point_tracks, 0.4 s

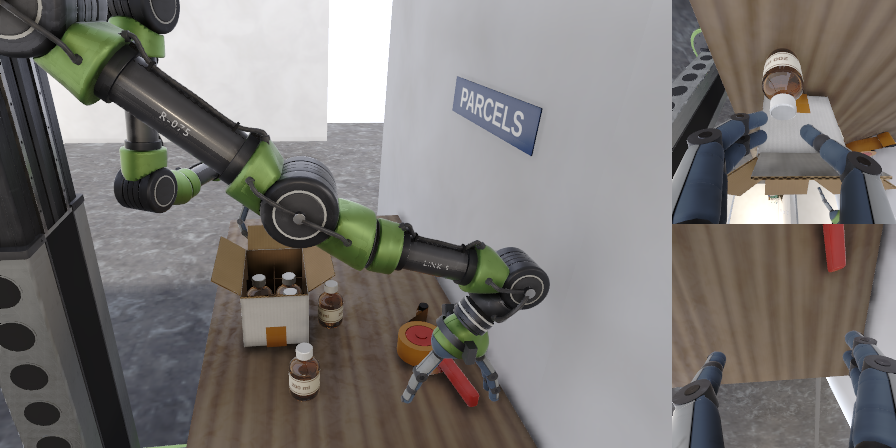R 194 284 767, -3 90 43, 99 -3 13, 126, tips 0 -75 146, 12 74 147, -12 74 147. L -220 31 1300, 10 99 -7, 99 -10 11, 35, tips 0 27 145, 12 -26 146, -12 -26 146. Base. Camera 744, 3 -90 -43
0: (459.8, 334.2, 0.715)
1: (407.6, 393.9, 0.758)
2: (490.2, 387.1, 0.776)
3: (0.000, -0.075, 0.146)
4: (0.012, 0.074, 0.147)
5: (-0.012, 0.074, 0.147)
10: (254.7, 192.6, 1.309)
11: (268.2, 232.8, 1.303)
12: (248.8, 234.7, 1.297)
13: (0.000, 0.027, 0.145)
14: (0.012, -0.026, 0.146)
15: (-0.012, -0.026, 0.146)
base: (0.000, 0.000, 0.000)

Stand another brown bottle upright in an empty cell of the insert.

0: (459.9, 334.3, 0.715)
1: (407.7, 393.9, 0.758)
2: (490.2, 387.2, 0.776)
10: (255.0, 194.3, 1.307)
11: (268.5, 234.6, 1.303)
12: (249.1, 236.5, 1.297)
13: (0.000, 0.026, 0.144)
14: (0.012, -0.026, 0.147)
15: (-0.012, -0.025, 0.147)
